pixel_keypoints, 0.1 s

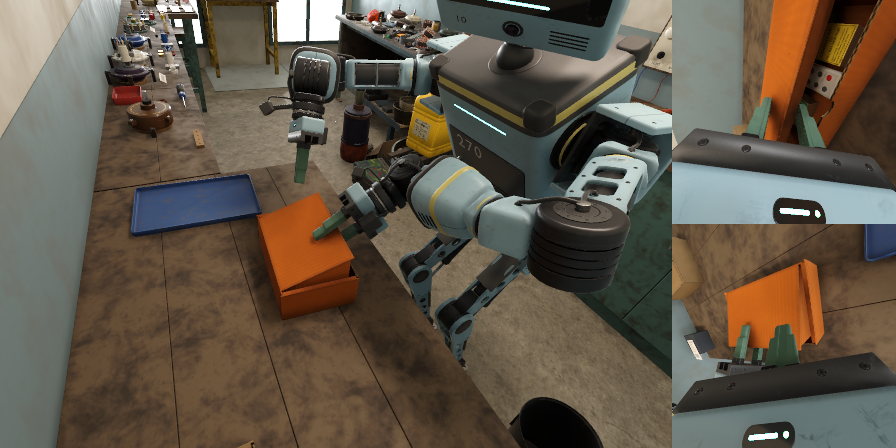R -78 -100 754, -14 98 15, -35 -19 92, 0. L -23 31 706, -81 58 11, 47 54 70, 35. Base. Camera 574, 7 -77 -64

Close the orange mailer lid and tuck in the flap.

R474374501467459501465457501 L536472501493532498482514504 B500500500
